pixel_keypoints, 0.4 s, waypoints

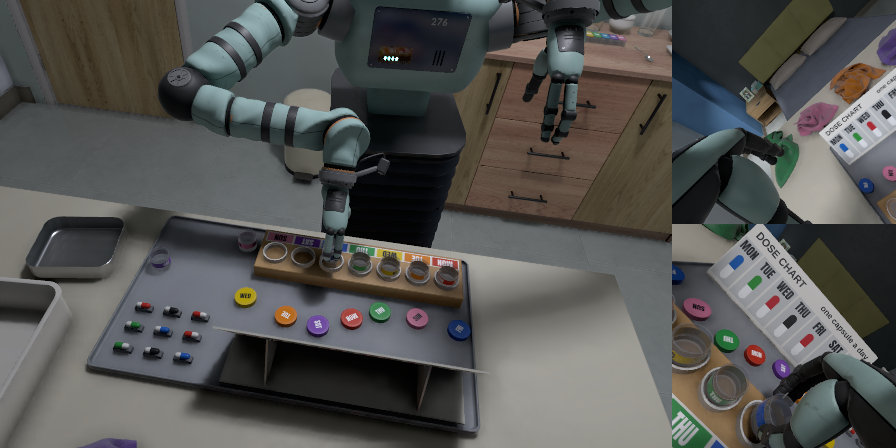R -2 42 869, -7 71 70, -15 69 -71, 28, tips 13 19 104, 18 59 105, 3 62 105. L 277 -150 652, -7 71 70, 0 -70 71, 81, tips 13 10 103, 18 -89 104, 3 -90 105. Base. Camera 721, 7 -71 -70

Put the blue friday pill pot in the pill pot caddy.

R502460500499523494496544506t501510498i499493498m500495499 L737205500 B500500500
